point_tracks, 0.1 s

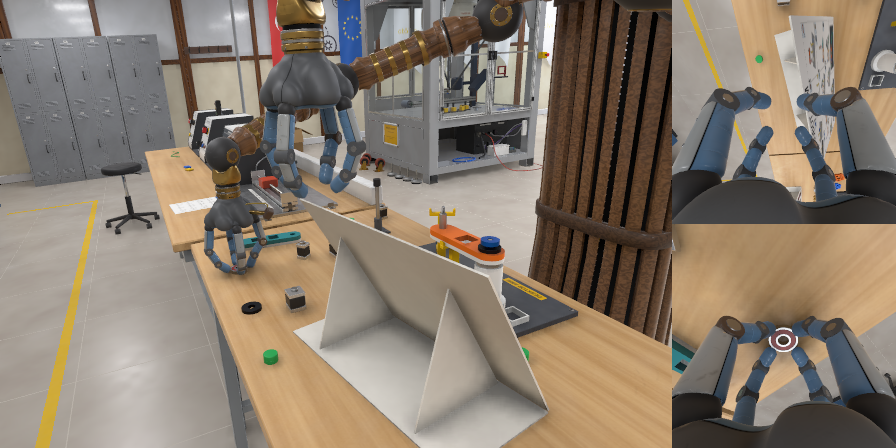R -252 101 1180, 6 94 33, -92 17 -34, 41, tips 0 -30 179, 30 0 180, 0 30 179, -31 0 180. L -34 -68 694, 6 94 33, 44 -32 84, 57, tips 0 39 179, 39 0 179, 0 -38 179, -39 0 179. Base. Camera 491, -6 -94 -33
0: (231.0, 218.3, 1.141)
1: (248.8, 260.0, 1.190)
2: (225.3, 264.8, 1.170)
3: (0.000, -0.030, 0.179)
4: (0.030, 0.000, 0.180)
5: (0.000, 0.030, 0.179)
6: (-0.031, 0.000, 0.180)
10: (306.0, 96.6, 0.655)
11: (324.0, 172.6, 0.726)
12: (299.5, 184.8, 0.661)
13: (0.000, 0.039, 0.179)
14: (0.039, 0.000, 0.179)
15: (0.000, -0.038, 0.179)
16: (-0.039, 0.000, 0.179)
base: (0.000, 0.000, 0.000)

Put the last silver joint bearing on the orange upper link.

0: (231.1, 218.9, 1.141)
1: (246.0, 261.2, 1.188)
2: (228.4, 264.8, 1.173)
3: (0.000, -0.028, 0.178)
4: (0.024, 0.000, 0.177)
5: (0.000, 0.024, 0.178)
6: (-0.026, 0.000, 0.177)
10: (305.8, 96.9, 0.654)
11: (323.8, 172.8, 0.727)
12: (299.2, 185.2, 0.661)
15: (0.000, -0.039, 0.179)
